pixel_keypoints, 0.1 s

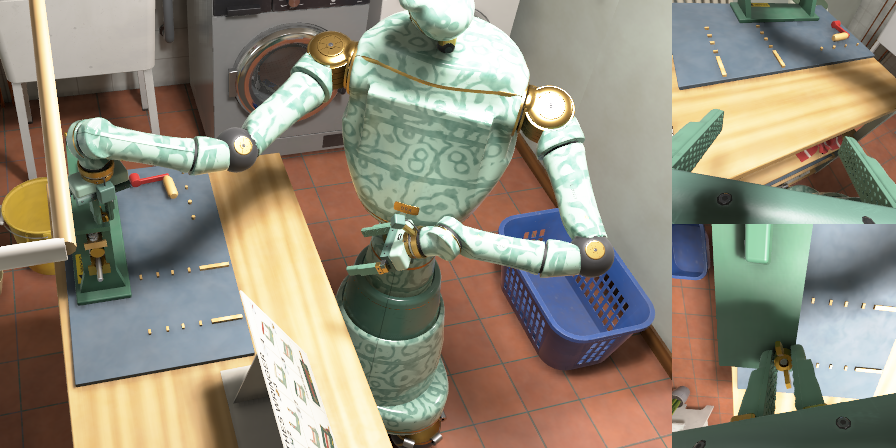R -485 -18 1744, -9 69 72, 82 -36 45, 15. L 54 59 1837, -86 14 50, 28 -68 68, 110. Base. Camera 1532, 9 -69 -71

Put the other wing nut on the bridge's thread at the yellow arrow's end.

R262423501265487503273483498 L572528500 B500500500
